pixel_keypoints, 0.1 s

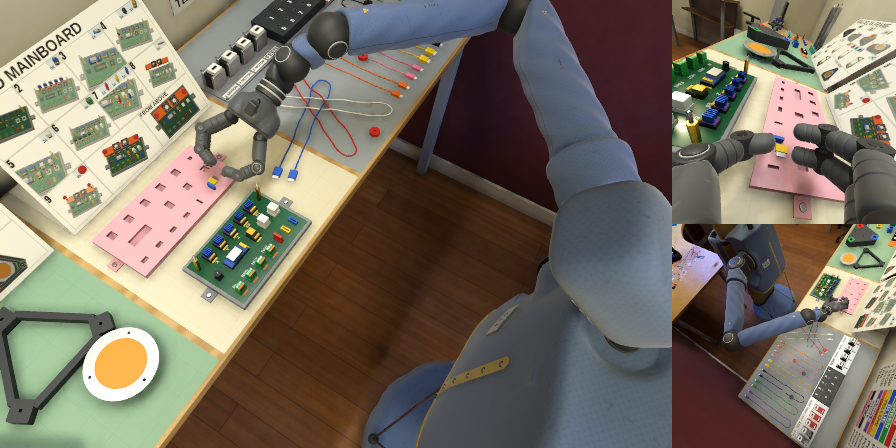R -245 -111 1026, -59 81 3, -81 -59 -3, 19, tips 0 -22 158, 15 20 160, -15 20 160. Base. Camera 1618, 3 -52 -85

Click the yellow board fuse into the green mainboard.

R402344473386430502367413501t500500500i500500500m500500500 B500500500
